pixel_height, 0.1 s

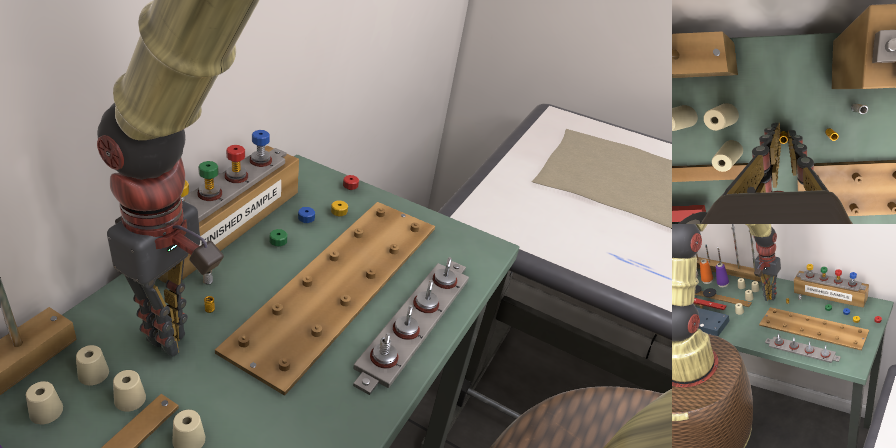R -167 600 548, 0 100 0, 55 -1 84, 11. Camera 623, 4 60 80, 100 -7 0

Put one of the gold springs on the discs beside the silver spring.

R167324034500500500497
